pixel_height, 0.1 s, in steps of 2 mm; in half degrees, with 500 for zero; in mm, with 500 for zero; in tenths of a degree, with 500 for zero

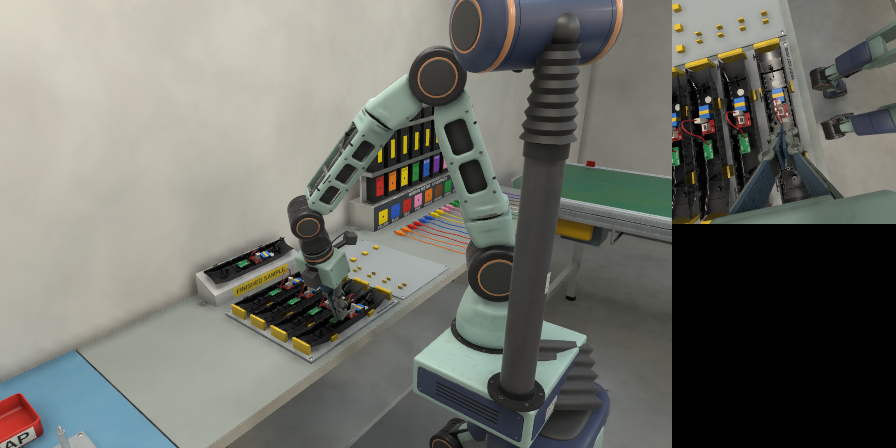R -12 598 967, 21 93 30, 77 3 -63, 0. Base. Camera 1448, -1 37 93, 100 3 0

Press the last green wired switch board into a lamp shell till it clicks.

R339311423500500500501 B500500500
